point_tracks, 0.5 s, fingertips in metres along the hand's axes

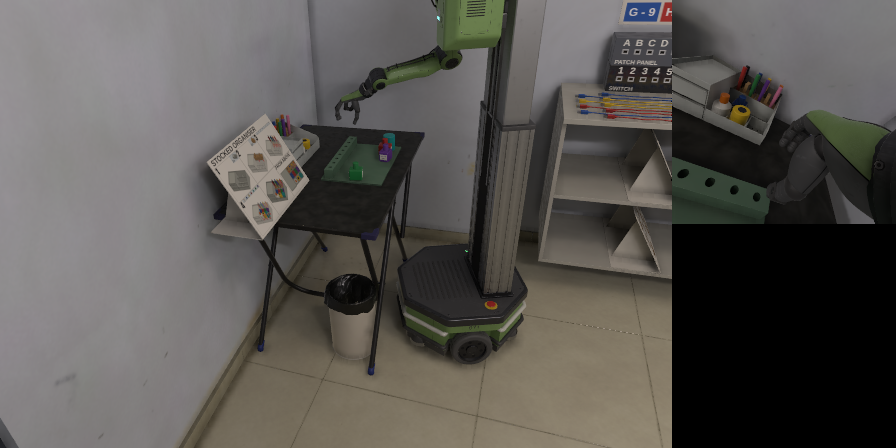R 46 -442 2205, -12 84 53, -88 -33 33, 58, tips 15 10 124, 24 83 125, 6 83 126, -10 40 66. Base. Camera 1628, -6 -85 -53
0: (349.8, 90.4, 2.142)
1: (354.1, 120.6, 2.193)
2: (337.7, 115.6, 2.218)
3 thumb: (0.015, 0.010, 0.124)
4 index: (0.024, 0.083, 0.125)
5 middle: (0.006, 0.083, 0.126)
6 ring: (-0.010, 0.040, 0.066)
base: (0.000, 0.000, 0.000)

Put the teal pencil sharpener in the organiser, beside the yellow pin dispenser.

0: (378.5, 93.1, 2.108)
1: (385.0, 122.3, 2.169)
2: (366.2, 120.3, 2.175)
3 thumb: (0.015, 0.009, 0.124)
